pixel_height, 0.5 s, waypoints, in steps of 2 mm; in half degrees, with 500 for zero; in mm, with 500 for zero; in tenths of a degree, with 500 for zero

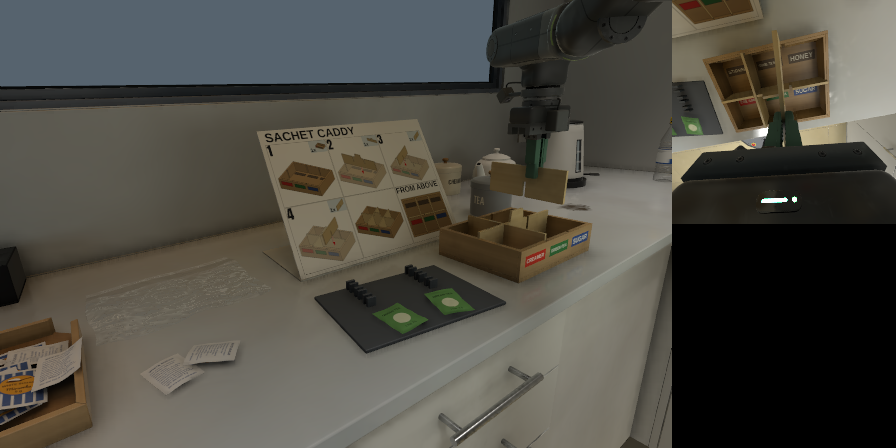R 376 137 737, 0 100 -1, 89 0 46, 4. Base. Camera 1203, -1 29 96, 100 5 0

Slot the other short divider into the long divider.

R538189514500488500496
